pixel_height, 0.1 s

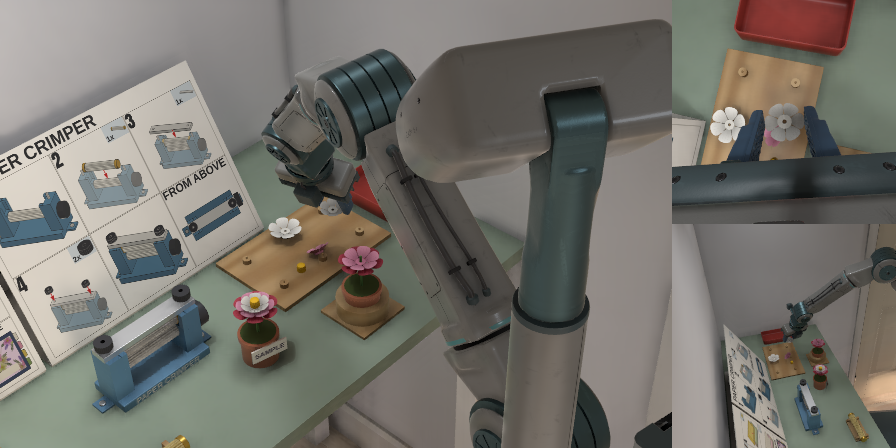R -50 1049 1366, 19 88 44, 89 3 -45, 39. Camera 1158, -3 62 78, 100 4 0

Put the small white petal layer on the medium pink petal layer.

R340203139494488499497
